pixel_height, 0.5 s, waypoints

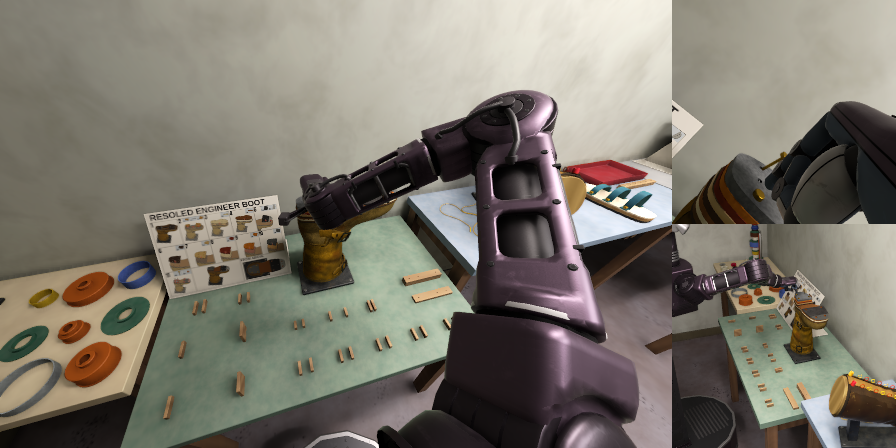R -72 329 478, -14 85 51, -22 -53 82, 0, tips 18 37 67, 15 38 104, 5 37 63, -9 34 56, -19 32 50. Base. Camera 681, 0 65 76, 100 0 0

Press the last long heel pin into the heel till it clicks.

R303181382500500500500t500500501i499501500m500500500r500500500l500500500 B500500500
